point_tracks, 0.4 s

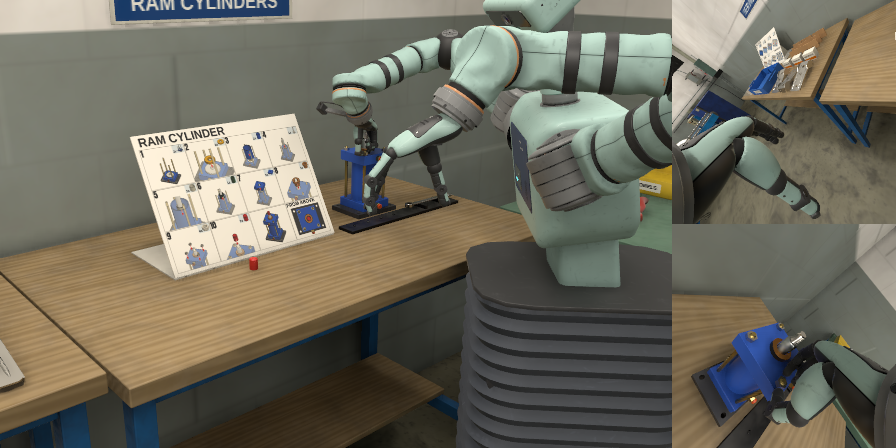R 73 -169 1761, -1 94 33, 56 -27 78, 11, tips 14 22 90, 14 56 92, 6 36 62. L 90 -28 895, -1 94 33, 96 -7 25, 81, tips 13 10 103, 18 -89 104, 3 -90 105. Base. Camera 576, 1 -94 -33
0: (365.6, 106.5, 1.722)
1: (361.1, 156.0, 1.749)
2: (367.8, 153.6, 1.774)
3: (0.014, 0.022, 0.090)
4: (0.014, 0.056, 0.092)
5: (0.006, 0.036, 0.062)
10: (411.3, 105.5, 0.856)
11: (443.6, 198.0, 0.908)
12: (368.7, 203.3, 0.882)
13: (0.013, 0.010, 0.103)
14: (0.018, -0.089, 0.104)
15: (0.003, -0.090, 0.105)
base: (0.000, 0.000, 0.000)

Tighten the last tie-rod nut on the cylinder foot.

0: (365.6, 106.8, 1.722)
1: (360.8, 156.2, 1.750)
2: (368.1, 153.9, 1.773)
10: (410.7, 105.7, 0.856)
11: (443.0, 198.2, 0.908)
12: (368.0, 203.4, 0.882)
